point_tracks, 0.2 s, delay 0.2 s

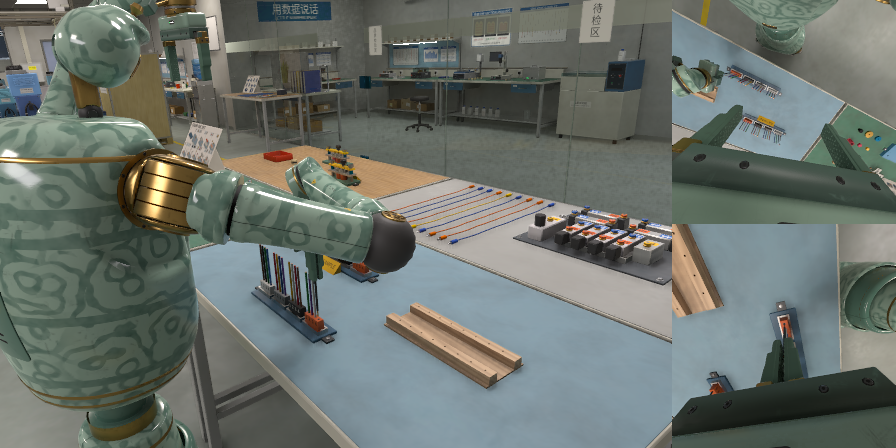R -44 107 1047, 6 94 34, -81 25 -53, 4. L -316 -322 1056, 6 94 34, -75 -18 64, 110. Base. Camera 1405, -6 -94 -34
0: (310.2, 220.3, 1.006)
1: (319.3, 271.2, 1.053)
2: (310.1, 274.5, 1.041)
10: (179.9, 14.3, 1.016)
11: (173.0, 74.7, 1.097)
12: (206.7, 73.9, 1.015)
base: (0.000, 0.000, 0.000)

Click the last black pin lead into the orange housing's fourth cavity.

0: (310.9, 226.3, 1.010)
1: (319.2, 277.0, 1.057)
2: (311.4, 279.8, 1.046)
10: (180.0, 14.3, 1.016)
11: (173.0, 74.7, 1.097)
12: (206.8, 73.9, 1.015)
